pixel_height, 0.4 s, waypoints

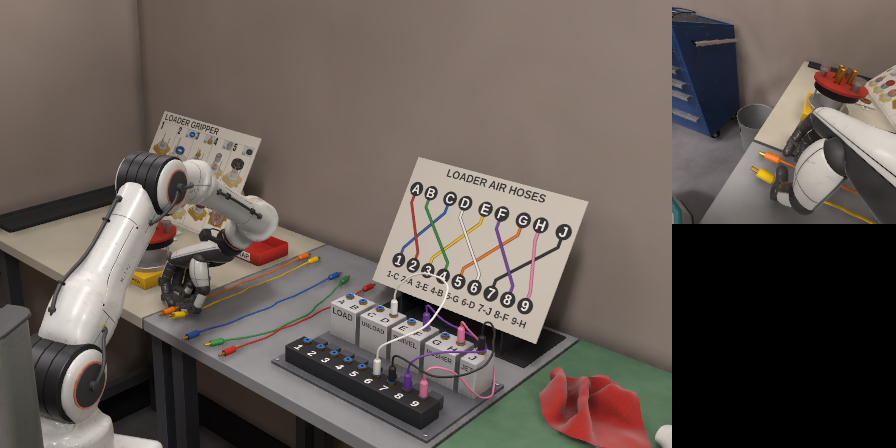R -340 891 1720, -26 92 -28, -74 0 68, 7, tips 24 46 155, 25 88 157, 9 61 105, -14 57 94, -30 56 84. Base. Camera 890, 1 36 93, 100 -2 0

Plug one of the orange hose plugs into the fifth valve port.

R169312000500500500501t500500500i500500500m499500500r500500500l500500500 B500500500
